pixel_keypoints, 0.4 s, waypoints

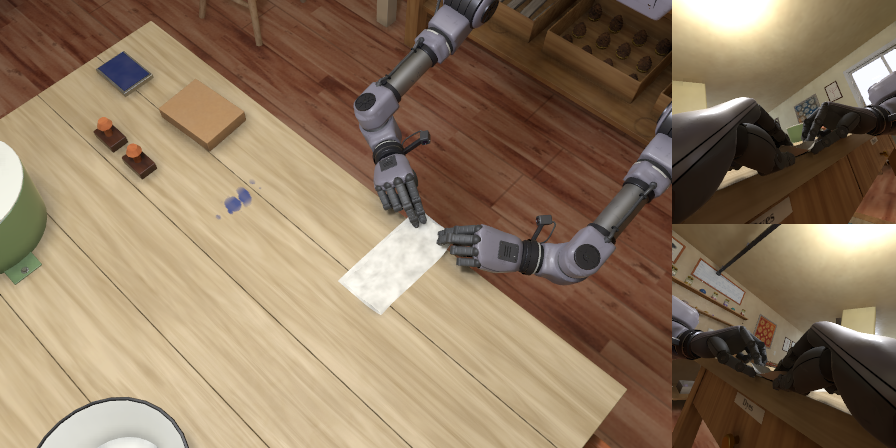R 159 -12 1294, 36 93 -3, -18 4 -98, 0, tips 15 38 126, 21 52 126, 5 52 127, -11 40 66, -27 37 59. L 207 26 1269, -81 -2 59, 57 28 78, 1, tips 15 -38 125, 21 -53 126, 5 -55 125, -11 -40 66, -27 -37 59. Base. Camera 1120, -3 -52 -86

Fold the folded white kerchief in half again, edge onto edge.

R552399474580485481578487481t501513496i499492497m500494497r500500497l500500497 L664521473607518479603515483t500494500i499505499m500506500r500499499l500500500
